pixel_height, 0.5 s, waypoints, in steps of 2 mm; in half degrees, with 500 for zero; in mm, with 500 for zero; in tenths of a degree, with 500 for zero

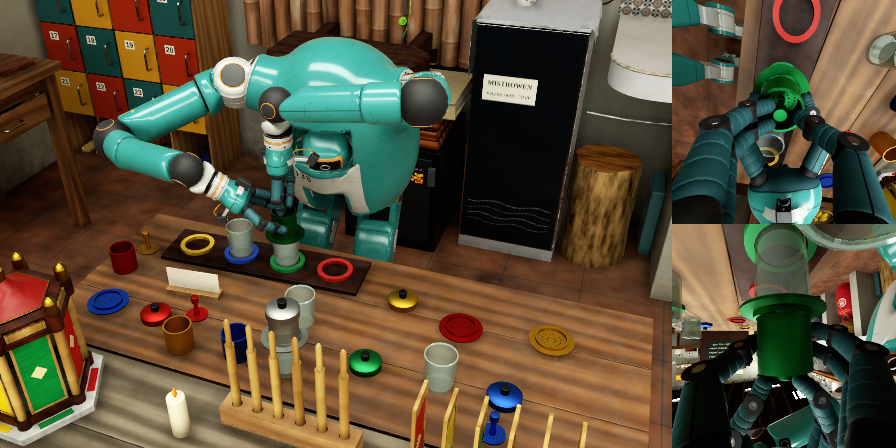R -135 837 1316, 84 54 -5, 5 0 100, 48, tips 0 -32 145, 12 33 146, -12 32 146. L -133 795 1312, -1 100 0, -15 0 -99, 17, tips 0 17 145, 12 -17 147, -12 -17 147. Base. Camera 1723, -1 54 84, 100 2 0

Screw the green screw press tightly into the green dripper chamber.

R282220443500500500486t500531489i500476493m500475493 L281205464500495500493t500497500i500506500m500505500
